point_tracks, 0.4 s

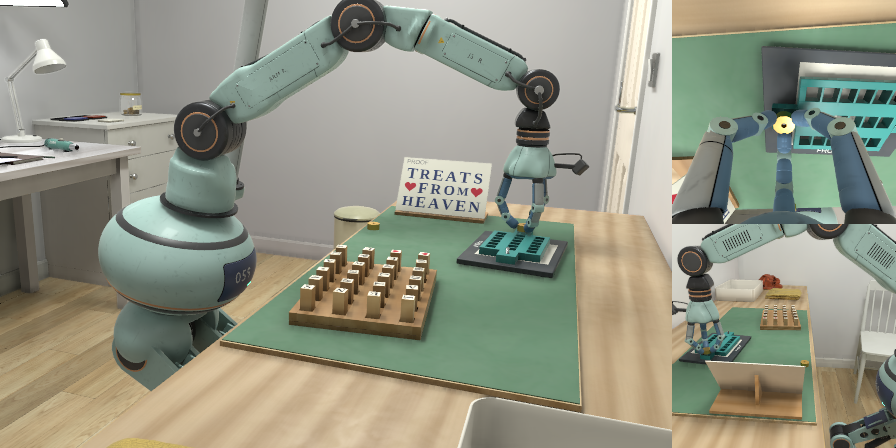R 362 -2 1245, -2 97 24, -79 13 -60, 21, tips 0 -18 145, 16 9 146, -16 10 145. Base. Camera 345, 3 -97 -24
0: (529.5, 159.7, 1.216)
1: (530.2, 220.4, 1.257)
2: (517.0, 223.2, 1.233)
3: (0.000, -0.018, 0.145)
4: (0.016, 0.009, 0.146)
5: (-0.016, 0.010, 0.145)
base: (0.000, 0.000, 0.000)

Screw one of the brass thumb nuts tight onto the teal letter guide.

0: (529.1, 159.3, 1.217)
1: (530.3, 221.6, 1.245)
2: (516.9, 221.4, 1.245)
3: (0.000, -0.012, 0.143)
4: (0.007, 0.005, 0.142)
5: (-0.009, 0.005, 0.141)
